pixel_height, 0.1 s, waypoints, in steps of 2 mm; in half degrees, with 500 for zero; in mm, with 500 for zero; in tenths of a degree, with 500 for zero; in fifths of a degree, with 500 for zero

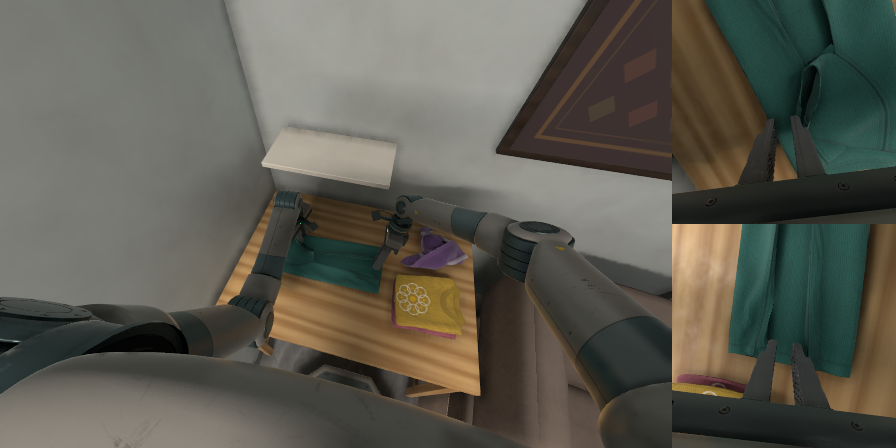R 148 831 419, -28 93 -26, 23 32 92, 20. L -129 835 536, 5 98 18, -47 18 -86, 20. Base. Head 14 54. Camera 867, 0 81 58, 100 0 0

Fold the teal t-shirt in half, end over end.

R377258019513500497500 L304230016510500498500 B500500500 E505500
